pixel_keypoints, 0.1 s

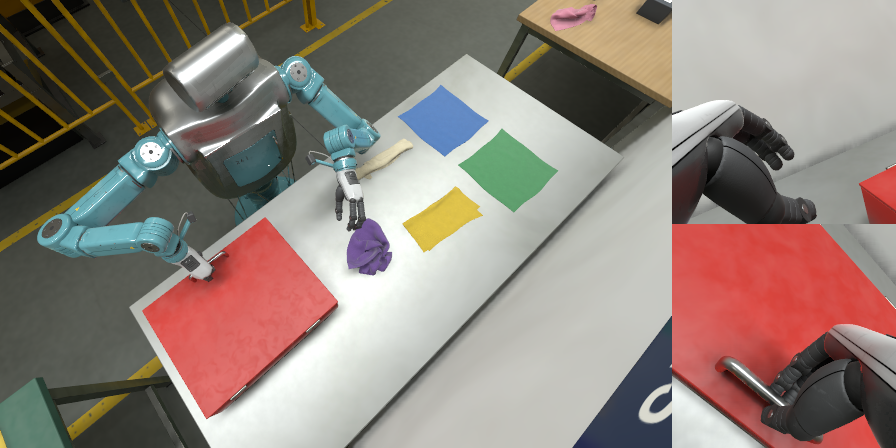R -390 124 947, -18 13 97, 63 78 2, 8, tips 15 35 124, 21 57 126, 4 58 126. L 26 -8 865, -14 88 46, -53 -46 71, 44, tips 15 -18 125, 21 -76 125, 4 -76 126. Base. Camera 1039, -4 -39 -92

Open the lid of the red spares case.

R361560500369557500372563500t501513496i499491496m500493498 L515433500501486503516503497t500500500i500500500m500500500
